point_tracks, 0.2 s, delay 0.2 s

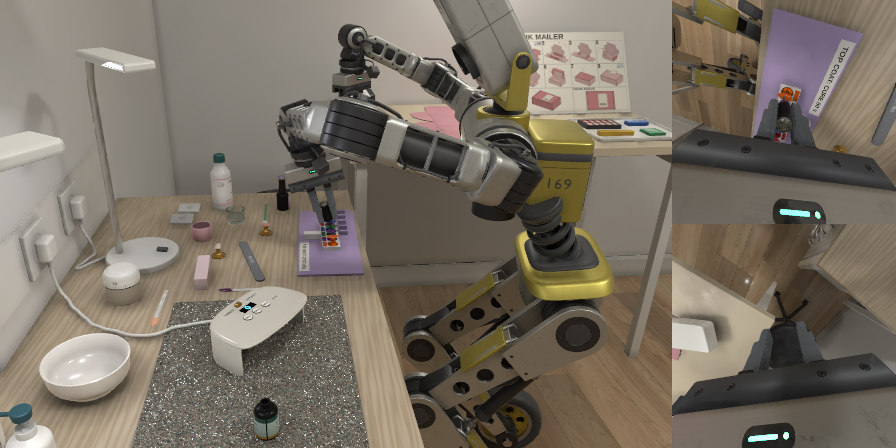R 42 -289 1582, 0 91 41, -62 32 -71, 35. L -18 -19 1197, 26 87 42, -96 27 4, 18. Base. Camera 1314, 0 -91 -42
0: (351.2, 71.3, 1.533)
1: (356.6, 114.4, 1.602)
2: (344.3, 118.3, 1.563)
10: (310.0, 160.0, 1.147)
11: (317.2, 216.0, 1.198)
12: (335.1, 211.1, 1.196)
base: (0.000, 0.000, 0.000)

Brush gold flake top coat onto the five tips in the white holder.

0: (351.1, 71.3, 1.533)
1: (356.5, 114.4, 1.602)
2: (344.3, 118.3, 1.563)
10: (304.4, 159.1, 1.144)
11: (316.0, 214.1, 1.195)
12: (325.4, 211.5, 1.194)
